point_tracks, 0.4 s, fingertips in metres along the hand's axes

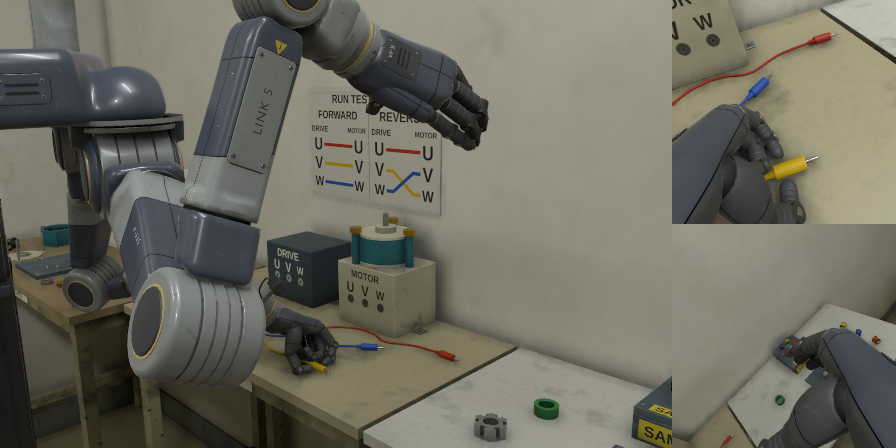R 99 -126 750, 18 36 92, 96 15 -24, 96, tips 15 -12 123, 21 106 124, 4 106 125, -13 107 122, -28 104 102. L -32 275 1234, 32 94 -13, -75 17 -64, 13, tips 18 -27 106, 18 -66 107, 6 -44 74, -10 -40 66, -21 -39 59. Base. Camera 1299, -3 -97 -22
0: (416.0, 47.2, 0.640)
1: (372.9, 105.6, 0.764)
2: (474.7, 116.9, 0.735)
3 thumb: (0.015, -0.012, 0.123)
4 index: (0.021, 0.106, 0.124)
5 middle: (0.004, 0.106, 0.125)
6 ring: (-0.013, 0.107, 0.122)
7 little: (-0.028, 0.104, 0.102)
10: (297.6, 309.4, 1.249)
11: (310.7, 373.9, 1.223)
12: (324.3, 368.4, 1.244)
13 thumb: (0.018, -0.027, 0.106)
14 index: (0.018, -0.066, 0.107)
15 middle: (0.006, -0.044, 0.074)
16 ring: (-0.010, -0.040, 0.066)
17 little: (-0.021, -0.039, 0.059)
base: (0.000, 0.000, 0.000)

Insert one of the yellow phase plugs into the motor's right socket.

0: (415.6, 47.0, 0.640)
1: (372.6, 105.6, 0.764)
2: (474.4, 116.7, 0.736)
10: (297.8, 310.0, 1.250)
11: (312.7, 373.8, 1.227)
12: (322.7, 369.8, 1.242)
13 thumb: (0.018, -0.032, 0.106)
14 index: (0.018, -0.058, 0.108)
16 ring: (-0.010, -0.040, 0.067)
17 little: (-0.021, -0.039, 0.060)
